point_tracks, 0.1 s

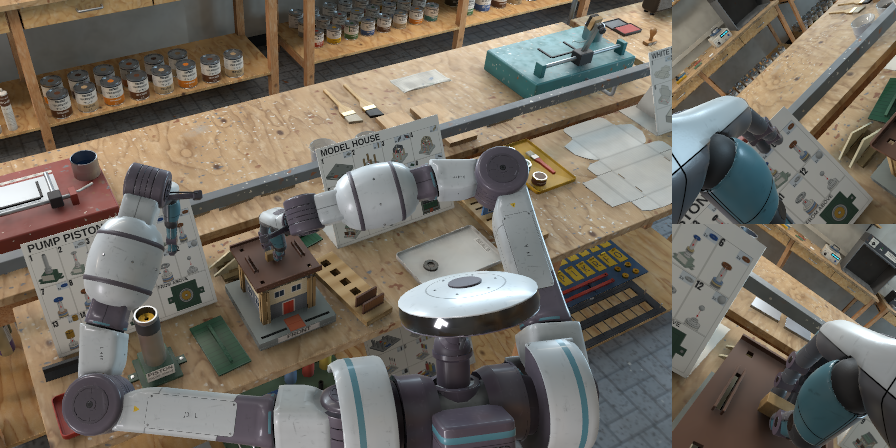R -156 68 1823, -6 71 70, -46 -64 61, 8, tips 21 43 153, 34 71 155, 9 72 154. L -392 9 1713, -3 75 66, 16 65 -74, 119, tips 22 14 152, 30 -130 154, 6 -130 154. Camera 1449, 3 -75 -66
0: (273.7, 216.1, 1.738)
1: (276.2, 253.6, 1.814)
2: (271.7, 246.1, 1.831)
3: (0.021, 0.043, 0.153)
4: (0.034, 0.071, 0.155)
5: (0.009, 0.072, 0.154)
10: (164.7, 187.5, 1.634)
11: (171.0, 246.5, 1.662)
12: (171.5, 208.4, 1.765)
13: (0.022, 0.014, 0.152)
14: (0.030, -0.130, 0.154)
15: (0.006, -0.130, 0.154)

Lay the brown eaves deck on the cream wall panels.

0: (274.5, 216.6, 1.739)
1: (276.1, 252.9, 1.817)
2: (272.9, 247.6, 1.830)
3: (0.023, 0.063, 0.146)
4: (0.032, 0.059, 0.150)
5: (0.008, 0.064, 0.151)
10: (164.9, 187.4, 1.634)
11: (171.2, 246.4, 1.661)
12: (171.8, 208.2, 1.764)
